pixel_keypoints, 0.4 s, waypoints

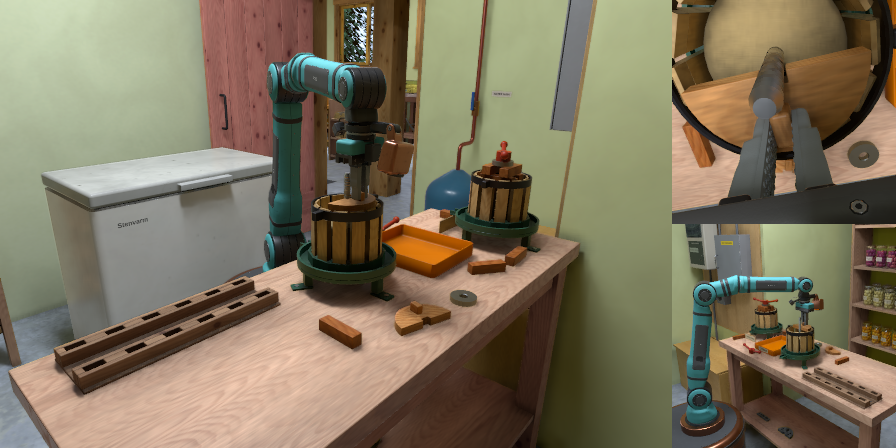R 53 -68 1047, -1 95 32, 68 -23 70, 13. Base. Camera 500, 0 -95 -32

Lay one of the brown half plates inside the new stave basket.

R524393510520474514525471505 B500500500
